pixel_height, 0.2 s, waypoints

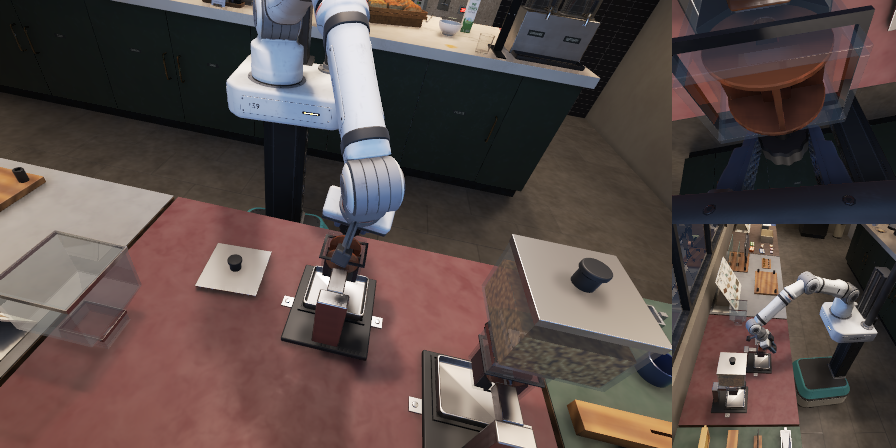R 82 424 487, 3 81 58, -98 -11 19, 41. Camera 577, 8 66 75, 99 -12 0

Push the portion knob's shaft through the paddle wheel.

R350225153500500500495
